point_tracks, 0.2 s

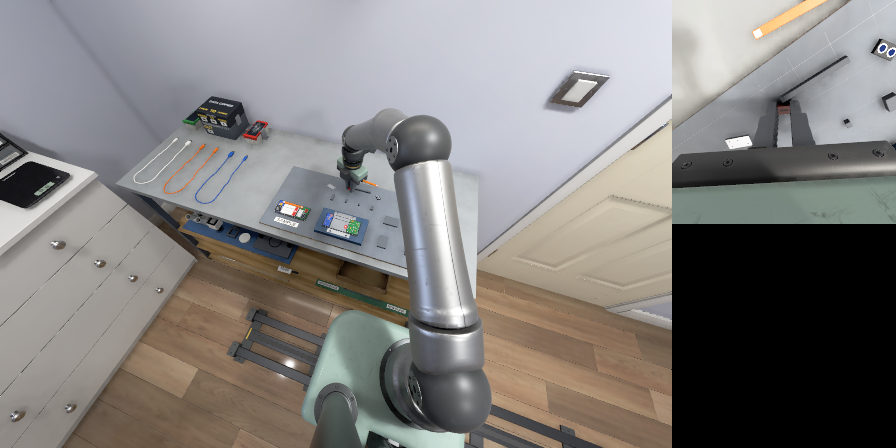R 56 -141 893, 0 54 84, 67 63 -40, 13. Base. Camera 706, 0 -53 -85
0: (351.4, 163.1, 0.791)
1: (346.7, 184.2, 0.899)
2: (352.5, 188.9, 0.886)
base: (0.000, 0.000, 0.000)

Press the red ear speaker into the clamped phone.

0: (352.0, 160.0, 0.778)
1: (348.1, 182.7, 0.883)
2: (351.9, 185.5, 0.876)
